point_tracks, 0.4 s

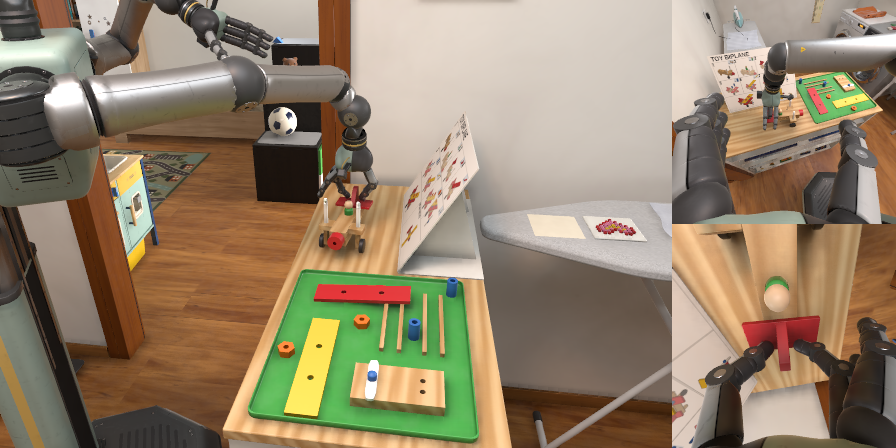R 48 -78 1338, 3 76 64, -96 -17 24, 22, tips 0 -21 145, 23 86 141, 0 19 146, -23 86 141. L -211 -402 1215, 79 60 -13, -47 47 -75, 126, tips 0 76 145, 23 -74 147, 0 -74 147, -23 -74 147. Base. Camera 659, -1 -88 -47
0: (353.4, 153.2, 1.261)
1: (361.5, 194.1, 1.333)
2: (345.7, 191.6, 1.343)
3: (0.000, -0.021, 0.145)
4: (0.023, 0.086, 0.141)
5: (0.000, 0.019, 0.146)
6: (-0.023, 0.086, 0.141)
10: (205.6, 22.5, 1.230)
11: (225.0, 58.0, 1.160)
12: (262.7, 44.1, 1.269)
13: (0.000, 0.076, 0.145)
14: (0.023, -0.074, 0.147)
15: (0.000, -0.074, 0.147)
16: (-0.023, -0.074, 0.147)
base: (0.000, 0.000, 0.000)

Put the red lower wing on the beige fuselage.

0: (353.4, 142.7, 1.245)
1: (363.0, 184.9, 1.317)
2: (344.2, 182.0, 1.329)
3: (0.000, -0.025, 0.145)
4: (0.023, 0.100, 0.132)
5: (0.000, 0.022, 0.147)
6: (-0.023, 0.102, 0.130)
10: (205.5, 22.5, 1.229)
11: (225.0, 58.0, 1.160)
12: (262.7, 44.1, 1.269)
